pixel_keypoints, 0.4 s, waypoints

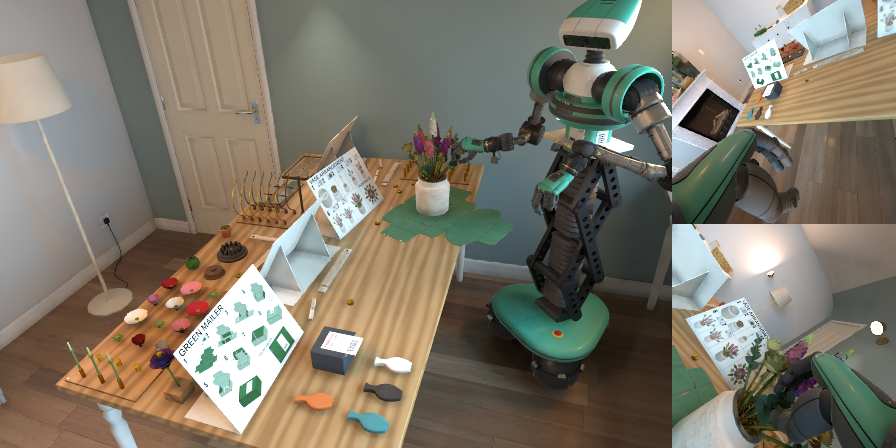R 522 -279 2115, -35 46 82, -87 -49 -9, 19, tips 15 28 124, 24 62 126, 6 63 125, -10 43 56, -22 42 51. L 688 -50 1622, 9 86 50, 94 -24 24, 28, tips 15 -25 124, 24 -68 126, 6 -69 125, -10 -40 66, -21 -39 60. Base. Camera 1152, -9 -86 -50

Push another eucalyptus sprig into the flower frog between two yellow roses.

R634379503620406503616402504t503520494i498490497m500492497r500500500l500500500 L711427500712473500700478500t500500500i500500500m501501500r500499500l500500500 B500500500
